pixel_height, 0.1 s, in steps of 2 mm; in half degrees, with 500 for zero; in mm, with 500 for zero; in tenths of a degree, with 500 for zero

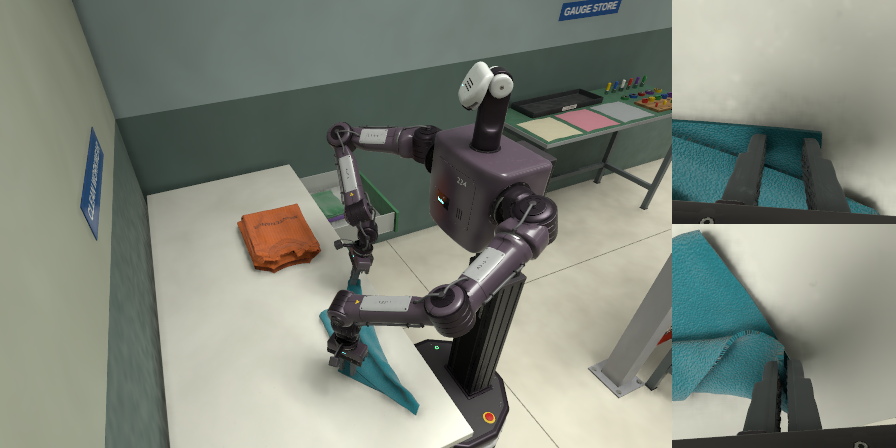R 31 1044 1062, -24 97 -10, -19 6 98, 5. L 4 1103 746, 0 100 -1, -87 0 50, 26. Base. Camera 1921, -2 60 80, 100 3 0

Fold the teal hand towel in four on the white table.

R352279438500500500499 L347368409500500500499
